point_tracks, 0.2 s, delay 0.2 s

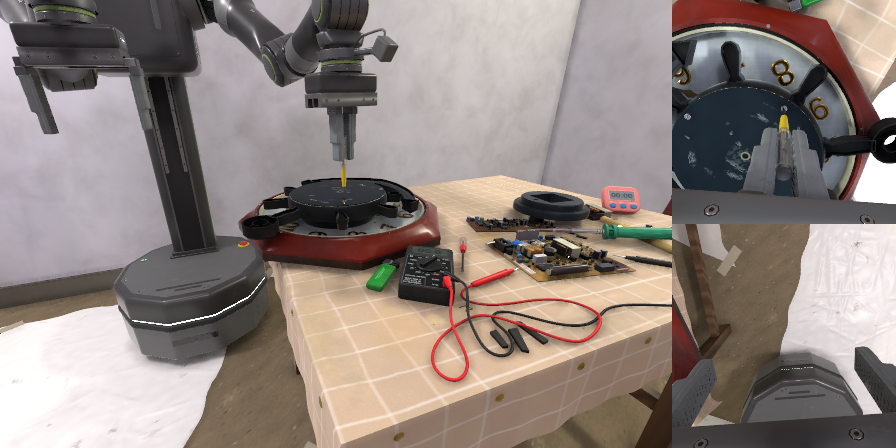R -346 -148 442, 3 93 37, -95 14 -28, 110. L 12 -121 513, 3 93 37, -80 24 -54, 10. Camera 795, -3 -93 -36
0: (69.2, 26.2, 0.398)
1: (148.1, 120.1, 0.460)
2: (43.8, 124.3, 0.423)
10: (340.6, 73.4, 0.469)
11: (335.1, 153.0, 0.505)
12: (349.3, 150.9, 0.521)

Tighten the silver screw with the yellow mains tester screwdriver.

0: (69.4, 26.3, 0.398)
1: (148.2, 120.2, 0.460)
2: (43.9, 124.4, 0.423)
10: (341.1, 69.3, 0.466)
11: (337.9, 149.3, 0.504)
12: (347.1, 147.9, 0.517)
